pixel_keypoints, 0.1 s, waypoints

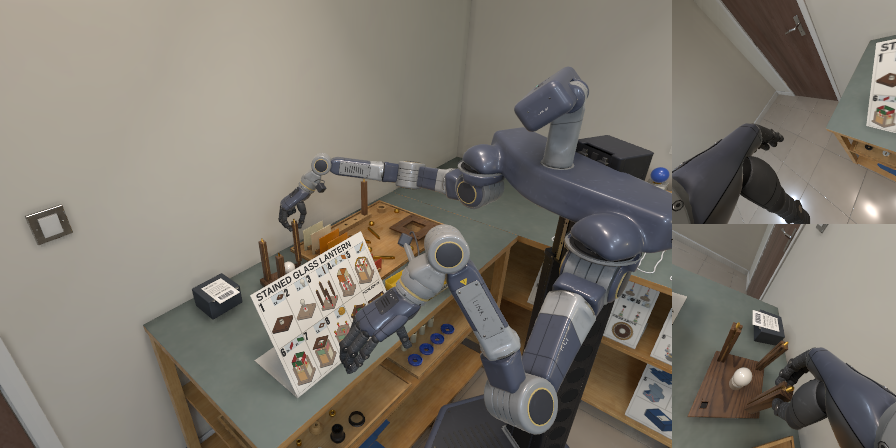R -143 7 1510, 5 87 49, -97 17 -19, 16, tips 15 32 124, 23 62 125, 6 62 125, -10 43 56, -22 42 51. L 75 231 802, 5 87 49, 96 -17 20, 96, tips 15 12 123, 21 -106 124, 4 -106 125, -13 -107 122, -28 -104 102. Base. Camera 963, -4 -87 -49

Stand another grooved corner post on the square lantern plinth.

R451456512458500512453503511t501511497i499494498m501495498r500499500l500500500 L540610499569675500509697500 B500500500
